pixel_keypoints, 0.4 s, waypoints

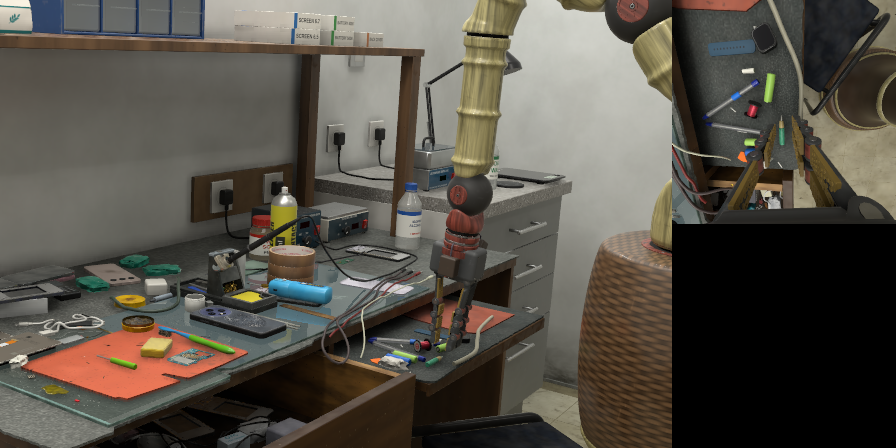R 205 210 1746, -13 96 26, 83 25 -51, 26. Camera 599, 5 -98 -20

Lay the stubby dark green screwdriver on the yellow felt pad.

R616579501596663500615673501
